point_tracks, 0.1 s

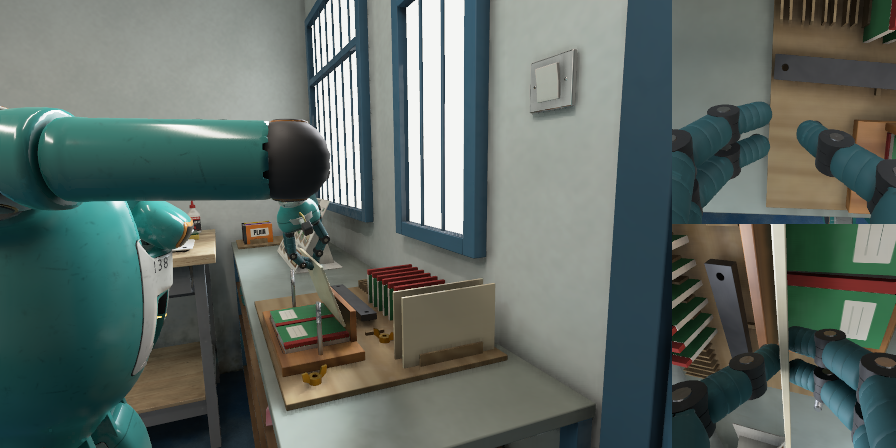R -54 78 841, 22 85 49, -90 37 -25, 0, tips 0 -8 145, 12 8 146, -12 8 146. L -57 -13 1127, 30 93 22, 30 13 -95, 15, tips 0 17 145, 12 -15 146, -12 -16 147. Base. Camera 392, -4 -99 -15
0: (296.2, 211.5, 0.783)
1: (314.8, 256.7, 0.844)
2: (306.5, 260.3, 0.839)
3: (0.000, -0.008, 0.145)
4: (0.012, 0.008, 0.146)
5: (-0.012, 0.008, 0.146)
10: (302.9, 179.8, 1.101)
11: (317.2, 219.3, 1.110)
12: (314.2, 217.9, 1.144)
13: (0.000, 0.017, 0.145)
14: (0.012, -0.015, 0.146)
15: (-0.012, -0.016, 0.147)
base: (0.000, 0.000, 0.000)

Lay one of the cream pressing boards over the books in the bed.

0: (300.5, 217.9, 0.783)
1: (318.0, 262.9, 0.844)
2: (309.7, 266.4, 0.839)
3: (0.000, 0.007, 0.137)
4: (0.012, -0.004, 0.141)
5: (-0.012, -0.004, 0.141)
10: (302.9, 179.6, 1.101)
11: (317.2, 219.2, 1.110)
12: (314.2, 217.8, 1.144)
14: (0.012, -0.016, 0.146)
15: (-0.012, -0.016, 0.146)
